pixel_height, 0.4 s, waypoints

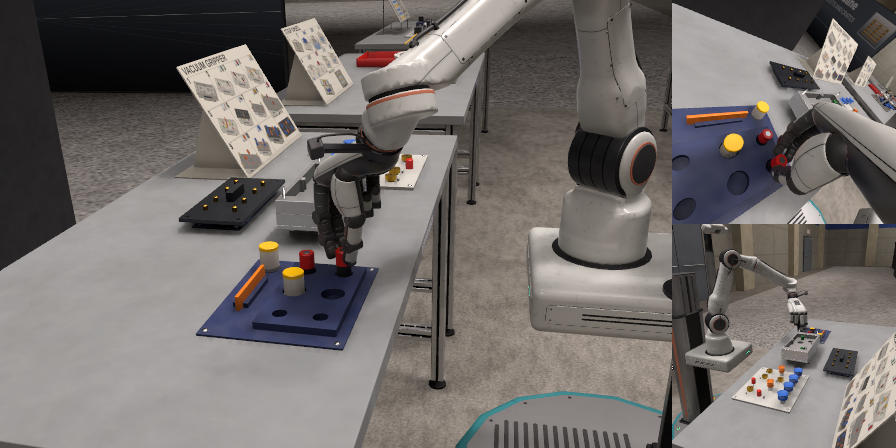R -5 417 952, 0 100 0, -44 0 90, 14, tips 21 48 177, 34 84 178, 8 84 178, -14 57 88, -30 57 79. Base. Camera 468, -1 37 93, 100 4 0

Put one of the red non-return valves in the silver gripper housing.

R338213102500504500486t501513496i499493498m500495498r500501494l500502496 B500500500
